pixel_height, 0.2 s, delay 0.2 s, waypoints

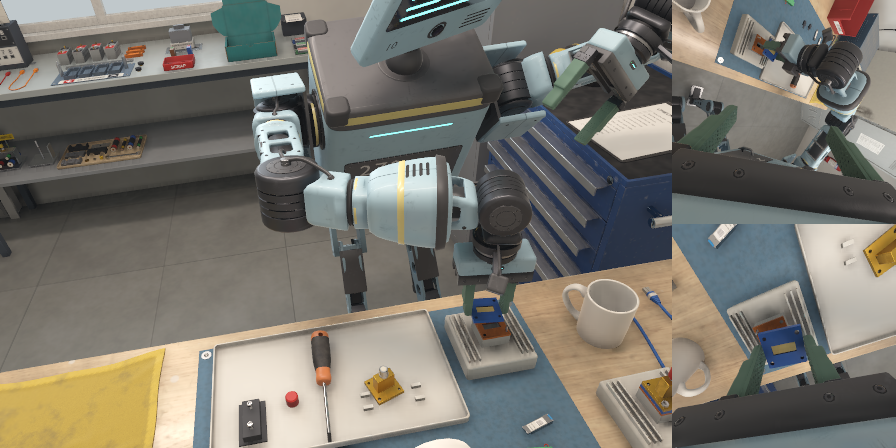R 199 629 575, 0 100 1, -100 0 -1, 48. L 332 376 717, -64 71 -29, -64 -70 -30, 110. Base. Camera 740, -4 61 79, 100 7 0

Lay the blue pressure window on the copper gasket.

R492311094499484500494 L569118363 B500500500
